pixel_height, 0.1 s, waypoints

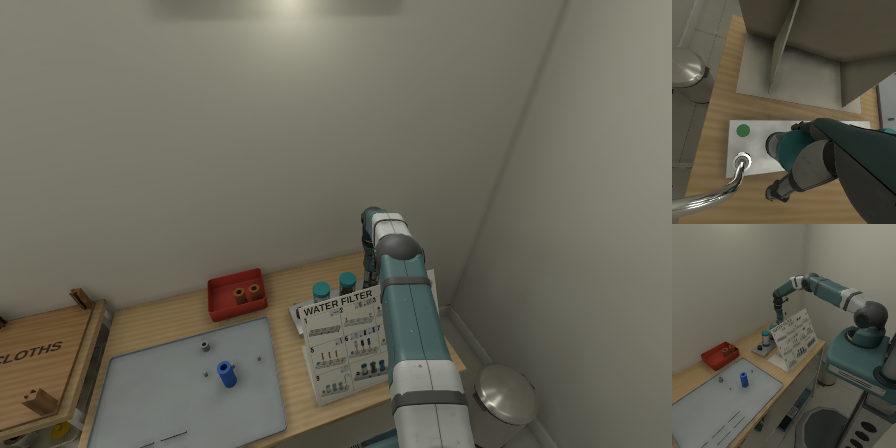R 141 805 771, 18 80 58, -23 60 -76, 96, tips 10 22 127, 25 131 110, 4 145 111. Base. Camera 940, 0 62 78, 100 0 0

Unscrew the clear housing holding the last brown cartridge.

R378264143499570500500t500500500i501503497m500500500 B500500500
